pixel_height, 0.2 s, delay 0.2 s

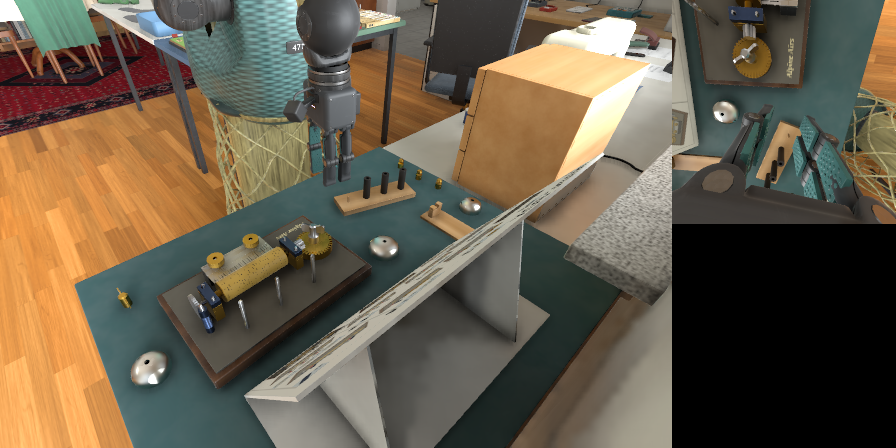R -12 342 551, 0 100 -1, -48 0 88, 37. Base. Camera 470, 0 65 76, 100 1 0

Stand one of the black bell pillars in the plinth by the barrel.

R364155113501474500500 B500500500
